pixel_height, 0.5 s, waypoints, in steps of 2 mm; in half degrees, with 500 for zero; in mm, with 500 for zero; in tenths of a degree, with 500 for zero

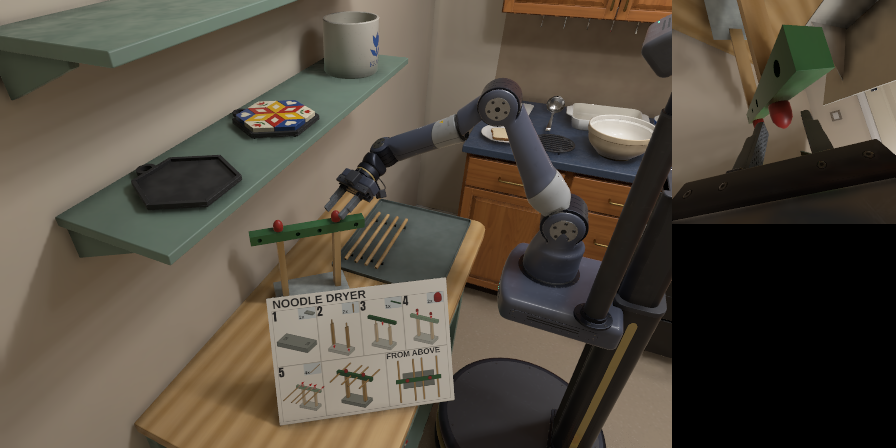R -16 719 1077, -64 47 -61, 69 -1 -73, 45. Base. Camera 1865, -1 58 82, 100 2 0

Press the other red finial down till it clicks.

R335214566500499500500 B500500500
